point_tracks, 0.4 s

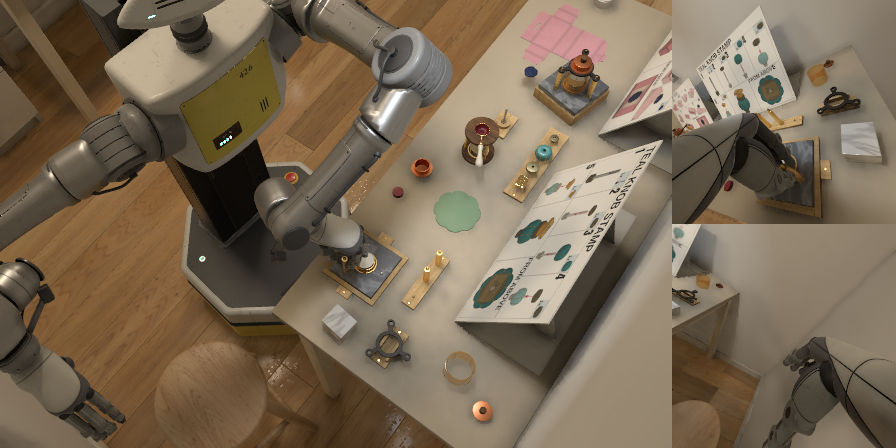R -402 283 1080, 8 44 90, 71 60 -36, 104, tips 9 -10 133, 25 112 135, 7 113 135, -11 113 131. L 18 74 1333, 8 44 90, -99 -7 12, 3, tips 17 -39 134, 25 -58 135, 7 -59 135, -11 -47 60. Base. Camera 1301, -8 -44 -89
0: (58.6, 378.2, 0.972)
1: (70.7, 368.8, 1.102)
2: (114.1, 421.1, 1.058)
3: (0.009, -0.010, 0.133)
4: (0.025, 0.112, 0.135)
5: (0.007, 0.113, 0.135)
6: (-0.011, 0.113, 0.131)
10: (339.9, 234.6, 1.226)
11: (338.3, 258.8, 1.335)
12: (349.7, 259.7, 1.332)
13: (0.017, -0.039, 0.134)
14: (0.025, -0.058, 0.135)
15: (0.007, -0.059, 0.135)
16: (-0.011, -0.047, 0.060)
base: (0.000, 0.000, 0.000)

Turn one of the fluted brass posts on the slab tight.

0: (58.7, 378.0, 0.972)
1: (70.8, 368.8, 1.102)
2: (114.1, 421.1, 1.057)
10: (339.5, 234.3, 1.226)
11: (341.3, 255.4, 1.338)
12: (346.6, 262.9, 1.330)
13: (0.016, -0.047, 0.131)
14: (0.024, -0.055, 0.134)
15: (0.007, -0.053, 0.133)
